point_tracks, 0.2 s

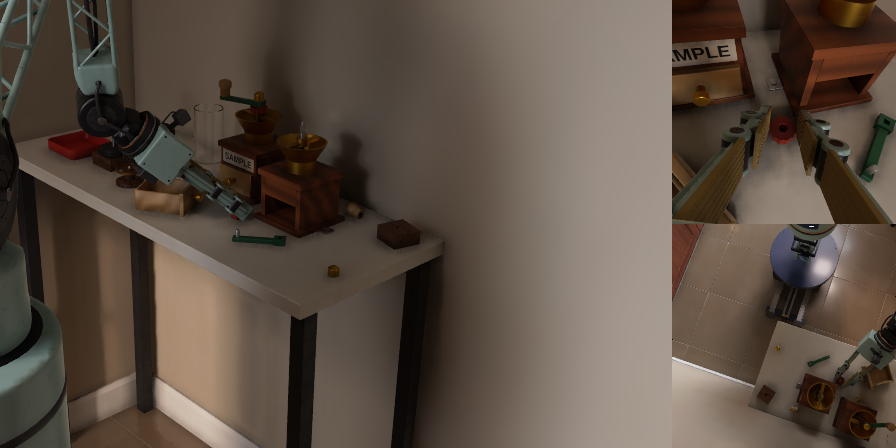R -199 -41 1904, 66 50 57, 41 39 -82, 35. Camera 778, 5 -91 -41
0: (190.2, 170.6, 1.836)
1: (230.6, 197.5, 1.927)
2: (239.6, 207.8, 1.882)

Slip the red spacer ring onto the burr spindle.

0: (190.2, 168.4, 1.835)
1: (231.6, 196.6, 1.920)
2: (238.6, 204.6, 1.885)
